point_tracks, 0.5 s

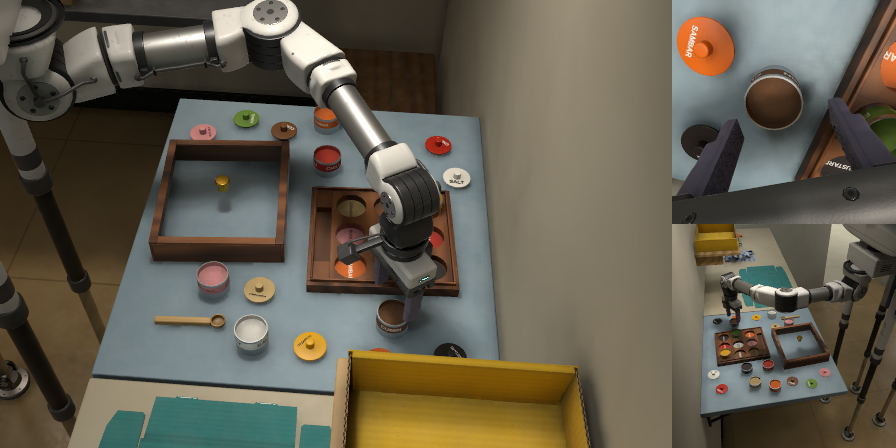R 93 111 1174, -3 66 75, -50 -66 56, 70. Base. Camera 1026, 2 -66 -75
0: (401.8, 245.0, 1.084)
1: (410.9, 315.2, 1.149)
2: (379.2, 274.2, 1.199)
base: (0.000, 0.000, 0.000)

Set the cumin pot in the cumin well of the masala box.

0: (401.6, 255.9, 1.085)
1: (410.8, 325.4, 1.150)
2: (379.1, 284.0, 1.200)
